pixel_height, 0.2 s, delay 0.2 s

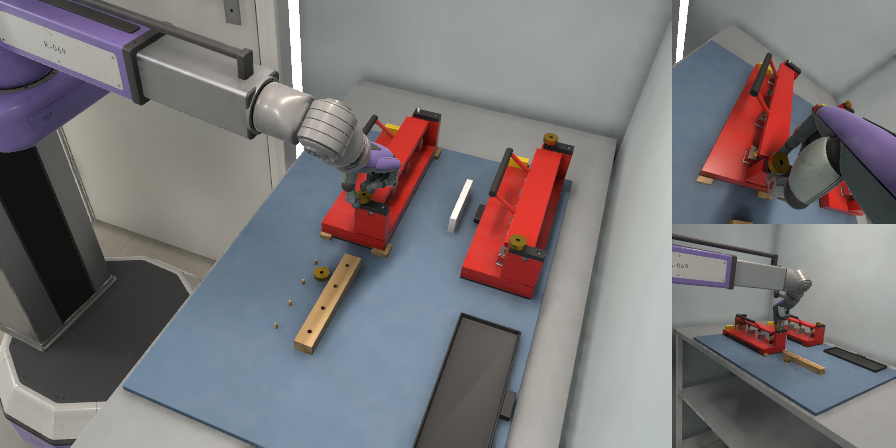R 48 691 790, 0 100 0, 63 0 78, 11, tips 15 26 122, 15 67 123, 6 36 86, -9 32 79, -18 32 70. Base. Camera 820, 0 69 72, 100 0 0

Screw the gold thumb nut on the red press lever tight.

R363193129500517500490t503523492i504478494m500498496r500499496l501500497 B500500500
